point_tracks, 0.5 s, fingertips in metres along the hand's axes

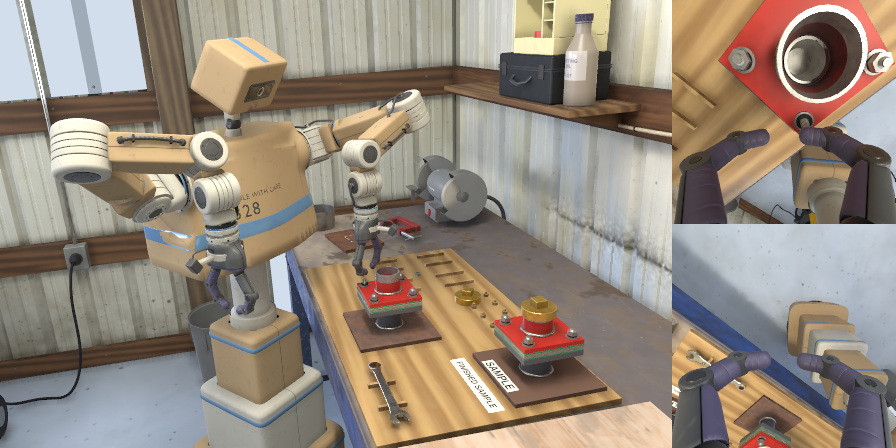R -195 167 1120, 7 94 32, -78 -15 61, 24, tips 0 -21 130, 0 20 130. L 84 123 1501, 6 95 32, -50 30 -81, 28, tips 0 23 130, 0 -22 130. Base. Camera 740, -7 -95 -32
0: (224.5, 252.4, 1.082)
1: (240.7, 313.6, 1.107)
2: (225.1, 308.0, 1.134)
3 thumb: (0.000, -0.021, 0.130)
4 index: (0.000, 0.020, 0.130)
10: (365.7, 226.6, 1.463)
11: (363.6, 274.5, 1.482)
12: (372.1, 267.5, 1.520)
13 thumb: (0.000, 0.023, 0.130)
14 index: (0.000, -0.022, 0.130)
base: (0.000, 0.000, 0.000)

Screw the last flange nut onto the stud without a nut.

0: (225.3, 251.8, 1.083)
1: (241.4, 312.9, 1.108)
2: (225.7, 307.4, 1.135)
10: (389.1, 217.4, 1.570)
11: (389.9, 262.4, 1.586)
12: (391.2, 255.7, 1.631)
